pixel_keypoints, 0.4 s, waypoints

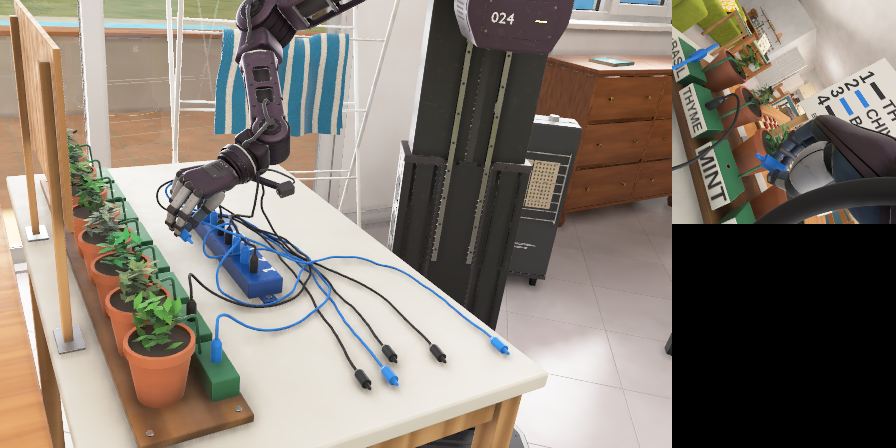R -233 5 968, -57 81 15, -38 -10 -92, 8, tips 14 28 104, 20 49 105, 7 48 104, -8 36 47, -18 35 43. Base. Camera 536, 9 -91 -40

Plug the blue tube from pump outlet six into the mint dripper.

R401417513347504492342502498t499518493i498492497m498492496r500500500l500500500 B500500500
